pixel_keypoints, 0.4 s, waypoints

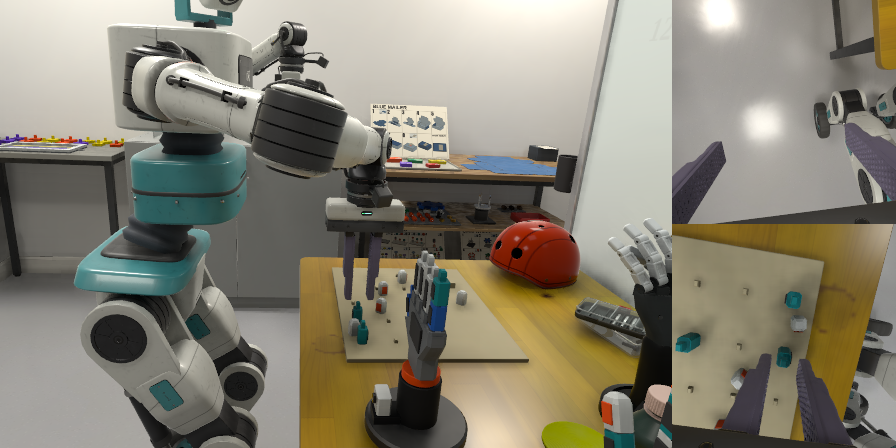R 41 120 855, -5 96 29, -100 -2 -10, 28. L -126 -250 1334, -5 96 29, 5 29 -95, 128. Base. Camera 432, 5 -96 -29

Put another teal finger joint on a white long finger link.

R524534513534627513508626513 L455298500 B500500500
